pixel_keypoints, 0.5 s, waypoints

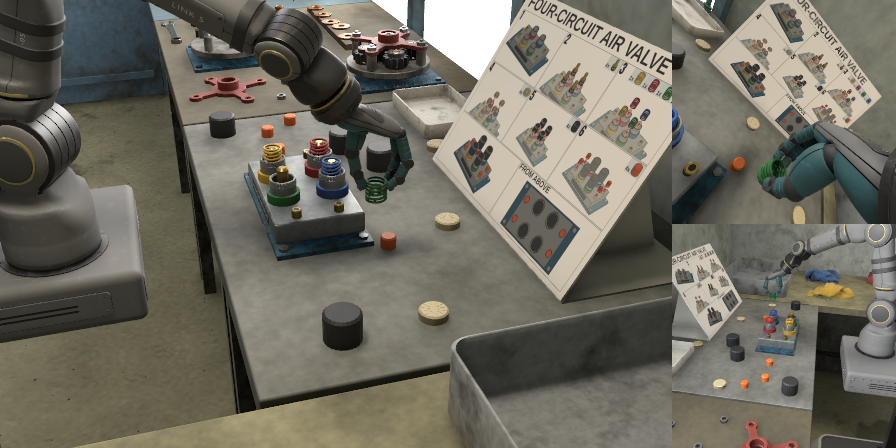R 54 -56 1009, 3 88 48, 98 -12 15, 22, tips 13 19 105, 20 53 105, 5 54 106. Base. Camera 562, -2 -87 -49

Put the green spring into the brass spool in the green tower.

R460256563455387560474382561t501513497i499495499m500492497 B500500500
